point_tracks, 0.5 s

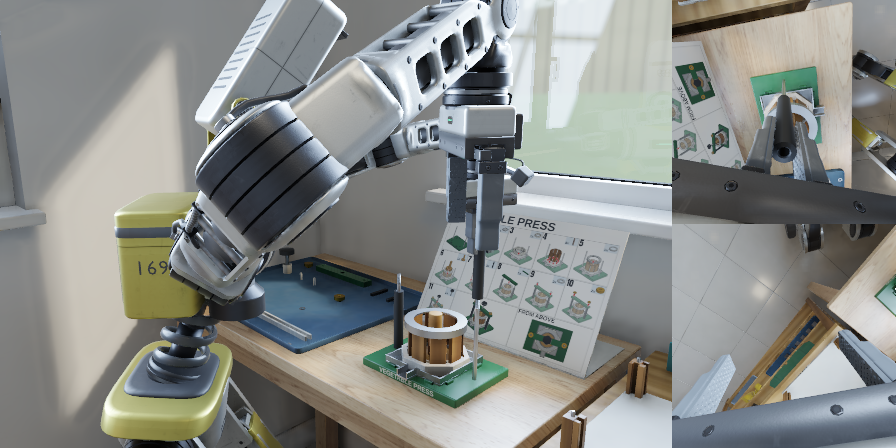R 140 -1 582, 2 97 22, -3 -22 97, 110. L 252 39 975, 2 98 22, -94 9 -32, 19. Base. Camera 535, -2 -97 -22
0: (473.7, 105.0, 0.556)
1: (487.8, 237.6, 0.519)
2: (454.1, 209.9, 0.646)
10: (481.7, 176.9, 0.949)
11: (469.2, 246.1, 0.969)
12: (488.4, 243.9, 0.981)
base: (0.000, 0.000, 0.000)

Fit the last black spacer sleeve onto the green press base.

0: (473.9, 105.1, 0.556)
1: (487.9, 237.8, 0.519)
2: (454.2, 210.0, 0.646)
10: (480.7, 202.5, 0.958)
11: (472.9, 269.9, 0.981)
12: (482.8, 268.7, 0.988)
